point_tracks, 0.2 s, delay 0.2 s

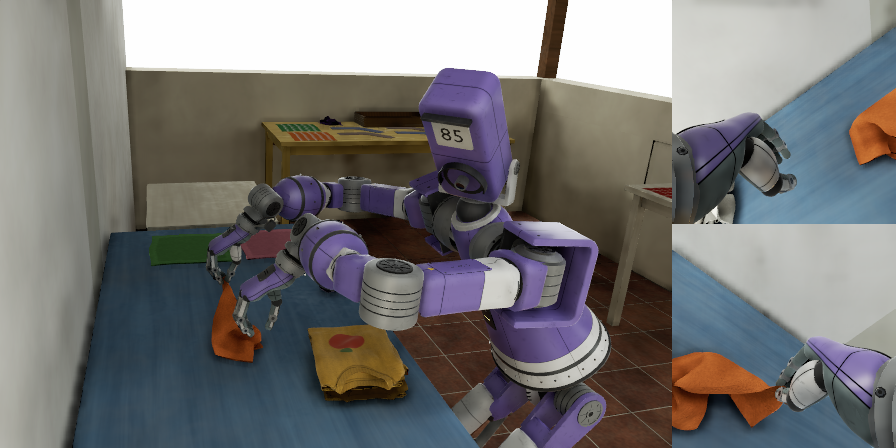R -280 137 1520, -4 94 33, -96 5 -27, 0, tips 15 42 123, 20 57 126, 4 55 125, -13 50 122. L -158 206 1236, -4 94 33, 96 -5 26, 24, tips 15 -27 124, 21 -66 125, 4 -66 125, -13 -67 122. Base. Camera 1560, 5 -94 -32
0: (223.3, 232.7, 1.481)
1: (228.0, 277.1, 1.523)
2: (220.0, 277.7, 1.517)
3: (0.015, 0.042, 0.123)
4: (0.020, 0.057, 0.126)
5: (0.004, 0.055, 0.125)
6: (-0.013, 0.050, 0.122)
10: (257.9, 269.8, 1.197)
11: (268.6, 322.6, 1.242)
12: (247.1, 324.5, 1.230)
13: (0.015, -0.027, 0.124)
14: (0.021, -0.066, 0.125)
15: (0.004, -0.066, 0.125)
16: (-0.013, -0.067, 0.122)
base: (0.000, 0.000, 0.000)

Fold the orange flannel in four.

0: (222.3, 243.7, 1.528)
1: (226.8, 286.5, 1.570)
2: (219.1, 287.1, 1.564)
3: (0.018, 0.061, 0.114)
4: (0.020, 0.040, 0.119)
5: (0.005, 0.049, 0.122)
10: (257.5, 269.6, 1.222)
11: (267.9, 321.3, 1.267)
12: (246.9, 323.3, 1.255)
13: (0.015, -0.027, 0.125)
